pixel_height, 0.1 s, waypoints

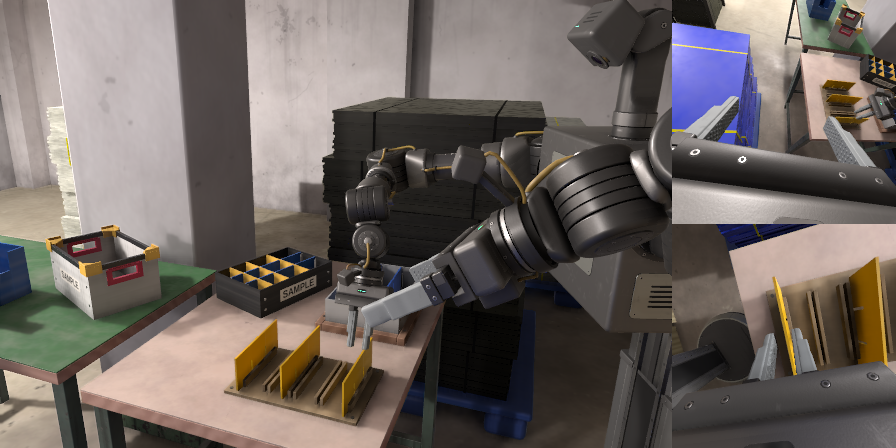R 49 551 959, -13 93 -34, -93 0 36, 21. L 69 225 496, -72 56 40, 50 1 87, 110. Camera 681, 0 30 96, 100 0 0

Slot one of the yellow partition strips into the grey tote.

R357357092 L400289456500499500500
